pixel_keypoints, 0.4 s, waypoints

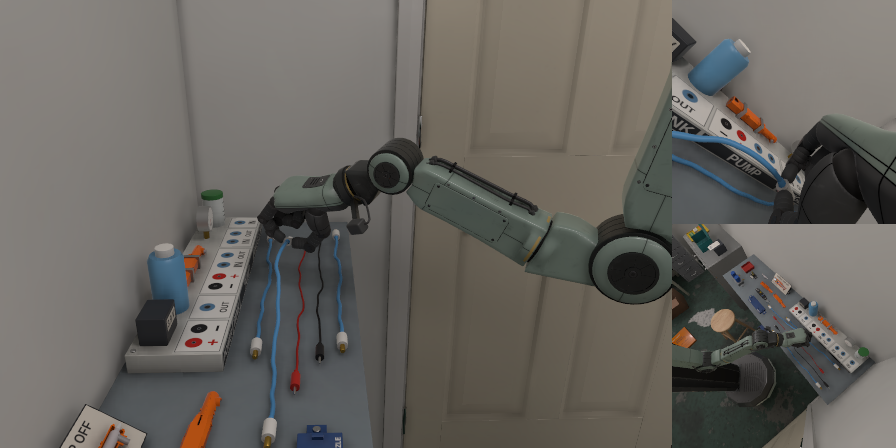R -86 34 961, -25 70 67, -90 -42 10, 2, tips 21 41 129, 24 70 131, 8 55 75, -14 52 66. Base. Camera 467, 0 -93 -37

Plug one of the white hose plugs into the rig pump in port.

R483422492461507478452498479t502511495i502488494m500500500r500500501 B500500500
